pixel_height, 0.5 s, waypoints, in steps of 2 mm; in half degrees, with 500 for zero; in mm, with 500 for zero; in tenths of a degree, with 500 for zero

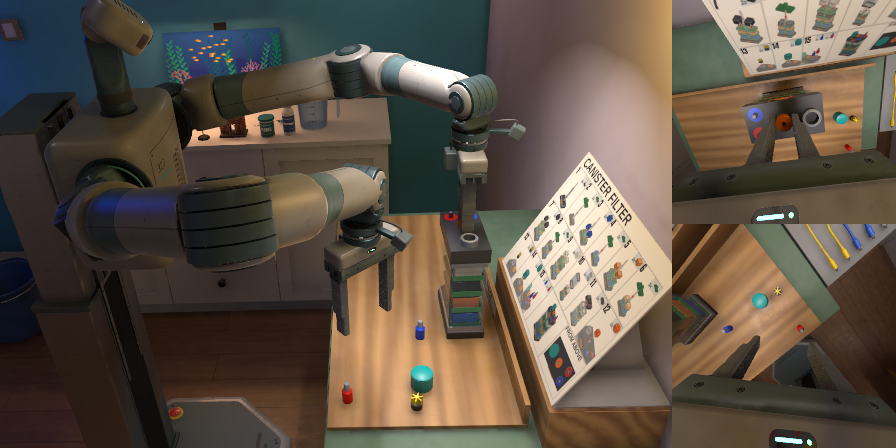R 12 729 880, 0 100 0, -78 0 -62, 88. L 223 664 1076, 1 100 0, -3 0 -100, 29. Base. Camera 1720, -3 52 85, 100 5 0

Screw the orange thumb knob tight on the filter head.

R364314495 L464221528500568500498 B500500500
